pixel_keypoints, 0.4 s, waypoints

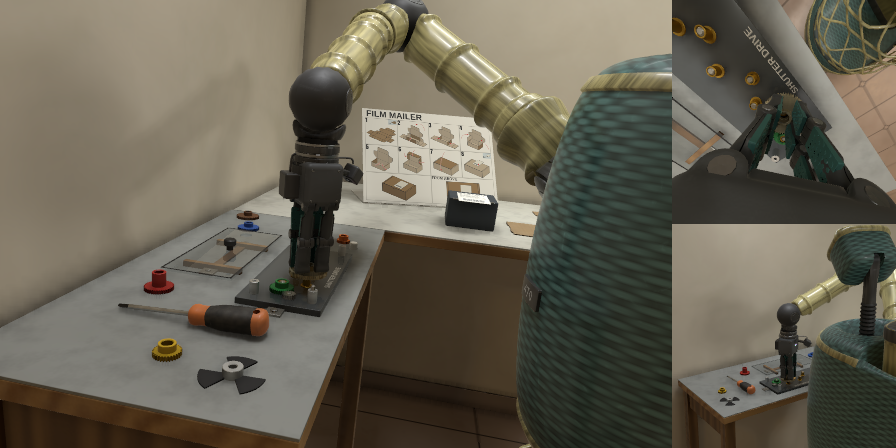R -40 51 741, -8 96 26, 38 27 -89, 16. Base. Camera 293, 9 -96 -25

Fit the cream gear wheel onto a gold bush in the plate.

R477438503470551494473558512 B500500500
